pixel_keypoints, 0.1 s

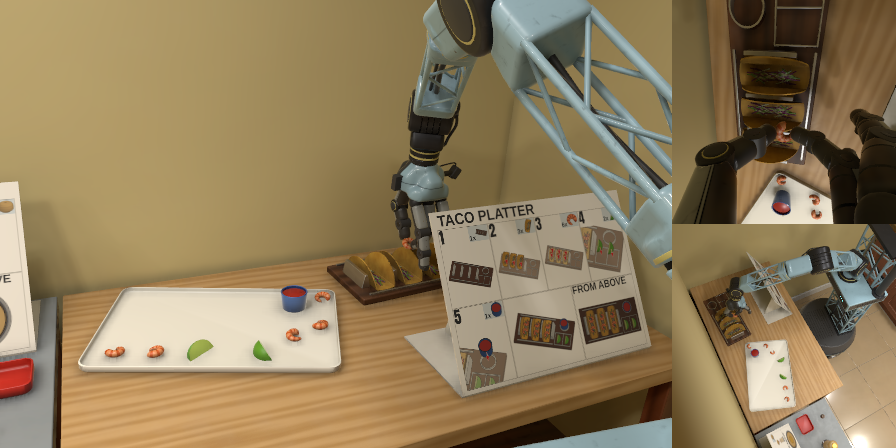R 161 26 1267, -8 87 49, 45 47 -76, 18, tips 0 -22 175, 30 95 176, 0 19 177, -30 95 176. Camera 1461, 4 -93 -37

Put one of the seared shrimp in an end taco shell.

R595436538587509523592515531t500503499i500500500m500493497
